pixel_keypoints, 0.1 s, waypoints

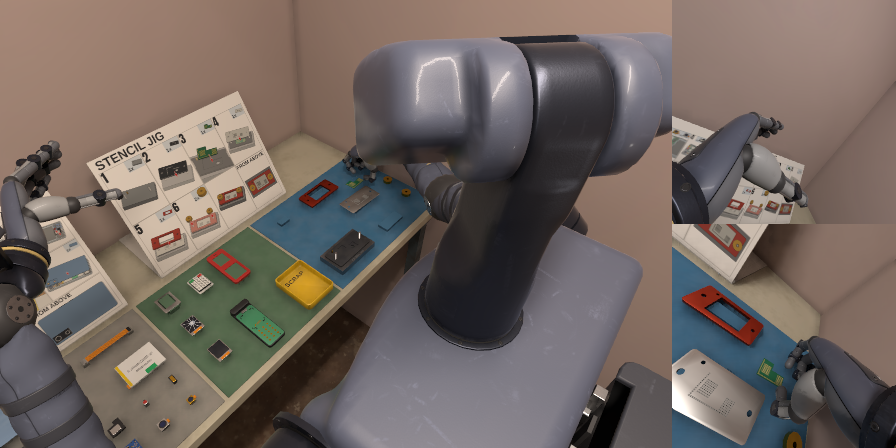R 69 -136 1295, -1 70 71, -76 -47 45, 17, tips 17 24 106, 17 69 108, 6 44 74, -10 40 66, -22 39 60. L -354 -72 620, 49 -55 68, 82 55 -15, 96, tips 15 12 123, 21 -106 124, 4 -106 125, -13 -107 122, -28 -104 102. Base. Camera 824, 0 -71 -70

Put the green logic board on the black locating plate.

R525378500527432501519426499t500500500i500499500m500500499r500500498l500500500 L161491500 B500500500
